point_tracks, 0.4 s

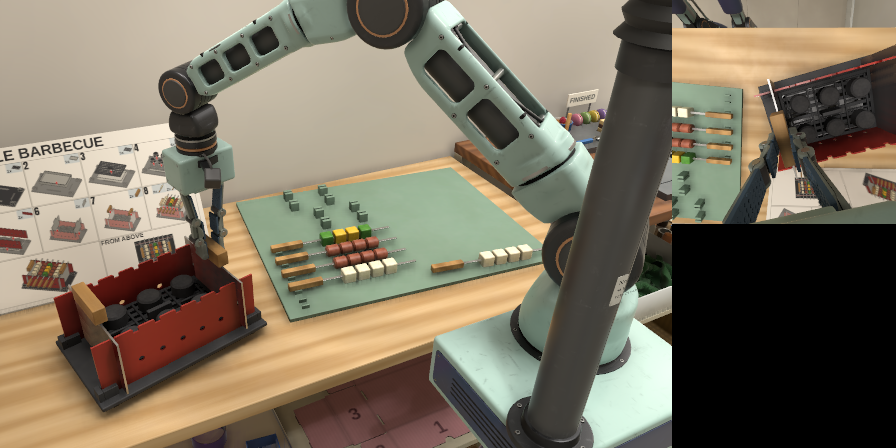R -219 33 1031, -1 84 54, -75 35 -56, 19. Base. Camera 1575, 1 -85 -53
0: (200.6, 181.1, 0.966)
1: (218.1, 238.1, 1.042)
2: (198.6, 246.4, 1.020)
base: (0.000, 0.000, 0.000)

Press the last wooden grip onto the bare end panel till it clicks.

0: (200.7, 183.1, 0.969)
1: (213.5, 241.9, 1.039)
2: (203.5, 246.2, 1.028)
